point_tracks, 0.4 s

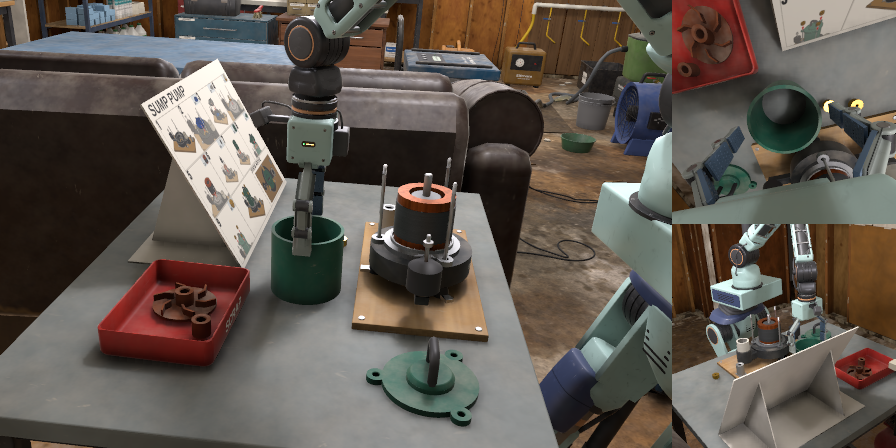R -41 12 956, -6 91 41, 9 -40 91, 136. Base. Camera 481, 5 -91 -40
0: (311.1, 155.3, 0.907)
1: (300.2, 254.2, 0.885)
2: (314.0, 211.4, 1.027)
base: (0.000, 0.000, 0.000)

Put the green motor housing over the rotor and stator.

0: (311.0, 159.7, 0.910)
1: (299.9, 258.4, 0.888)
2: (313.7, 215.1, 1.030)
